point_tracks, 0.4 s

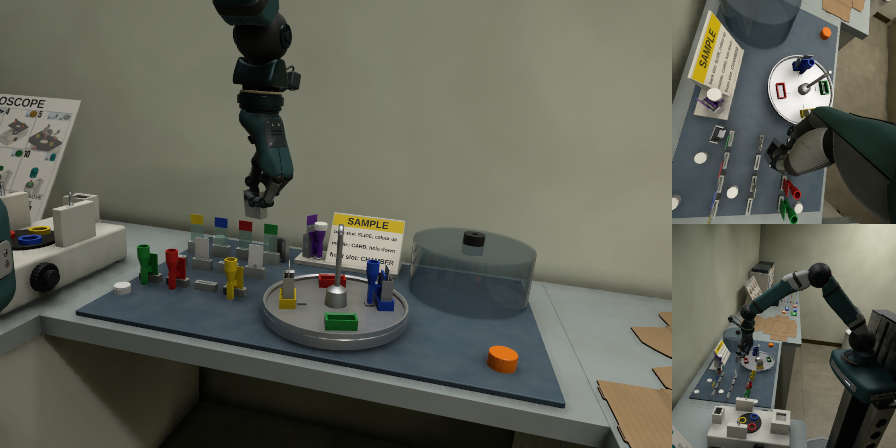R -130 -43 756, -48 63 61, 52 76 -38, 0, tips 19 46 118, 20 42 64, 5 47 117. Base. Camera 313, 7 -96 -26
0: (283.8, 138.8, 0.683)
1: (249.4, 190.5, 0.760)
2: (255.2, 200.0, 0.752)
3: (0.019, 0.046, 0.118)
4: (0.020, 0.042, 0.064)
5: (0.005, 0.047, 0.117)
base: (0.000, 0.000, 0.000)

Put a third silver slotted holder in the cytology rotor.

0: (337.6, 146.0, 0.631)
1: (280.4, 204.1, 0.682)
2: (290.2, 214.0, 0.680)
3: (0.017, 0.046, 0.118)
4: (0.021, 0.042, 0.064)
